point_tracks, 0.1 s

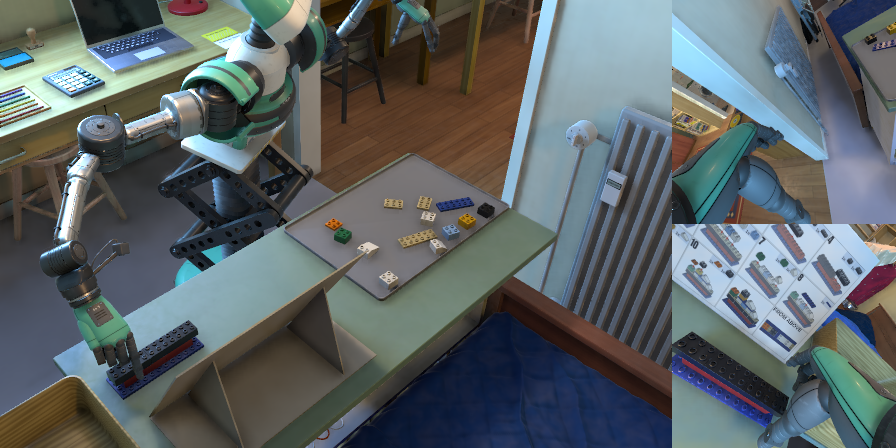R -407 254 1314, -1 77 64, 71 46 -54, 71, tips 15 -12 123, 16 104 124, 6 44 76, -10 40 66, -21 39 60. L 234 -539 2065, -1 77 64, -92 -25 29, 96, tips 15 12 123, 21 -106 124, 4 -106 125, -13 -107 122, -28 -104 102. Base. Camera 1115, 1 -77 -64
0: (109.4, 312.8, 1.237)
1: (108.9, 342.8, 1.338)
2: (134.8, 369.5, 1.289)
3: (0.015, -0.012, 0.123)
4: (0.016, 0.104, 0.124)
5: (0.006, 0.044, 0.076)
6: (-0.010, 0.040, 0.066)
7: (-0.021, 0.039, 0.060)
10: (416.4, 4.5, 1.988)
11: (394.6, 39.9, 2.082)
12: (431.5, 46.8, 2.048)
13: (0.015, 0.012, 0.123)
14: (0.021, -0.106, 0.124)
15: (0.004, -0.106, 0.125)
16: (-0.013, -0.107, 0.122)
17: (-0.028, -0.104, 0.102)
base: (0.000, 0.000, 0.000)

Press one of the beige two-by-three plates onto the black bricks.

0: (110.5, 312.3, 1.238)
1: (110.3, 342.6, 1.339)
2: (135.5, 368.7, 1.291)
3: (0.015, -0.009, 0.124)
4: (0.015, 0.101, 0.125)
5: (0.006, 0.043, 0.074)
6: (-0.010, 0.041, 0.066)
7: (-0.021, 0.039, 0.059)
10: (416.5, 4.5, 1.989)
11: (394.6, 39.9, 2.082)
12: (431.6, 46.8, 2.049)
